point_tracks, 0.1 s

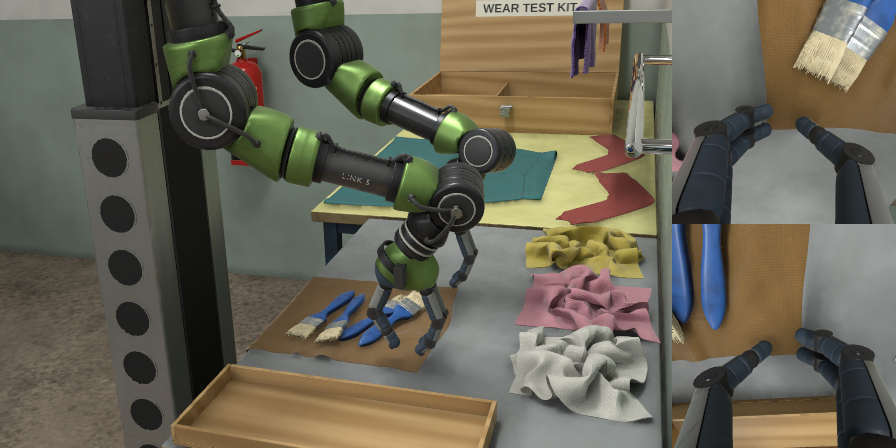R 105 169 1203, 5 94 34, 95 7 -32, 25, tips 0 -21 146, 12 20 146, -12 20 146. L 185 88 1420, 4 94 34, -95 -7 32, 24, tips 0 21 145, 12 -20 147, -12 -20 147. Base. Camera 1405, -5 -94 -34
0: (405.8, 262.8, 1.162)
1: (392.4, 337.1, 1.210)
2: (422.3, 340.5, 1.196)
3: (0.000, -0.021, 0.146)
4: (0.012, 0.020, 0.146)
5: (-0.012, 0.020, 0.146)
10: (442.6, 208.0, 1.379)
11: (429.8, 273.0, 1.427)
12: (455.3, 275.3, 1.413)
13: (0.000, 0.021, 0.145)
14: (0.012, -0.020, 0.147)
15: (-0.012, -0.020, 0.147)
base: (0.000, 0.000, 0.000)

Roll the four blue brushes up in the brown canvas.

0: (408.2, 268.4, 1.165)
1: (395.2, 342.7, 1.212)
2: (425.1, 346.1, 1.197)
4: (0.012, 0.021, 0.147)
5: (-0.012, 0.021, 0.146)
10: (445.5, 212.6, 1.380)
11: (433.1, 277.4, 1.428)
12: (459.0, 279.6, 1.413)
15: (-0.012, -0.021, 0.147)
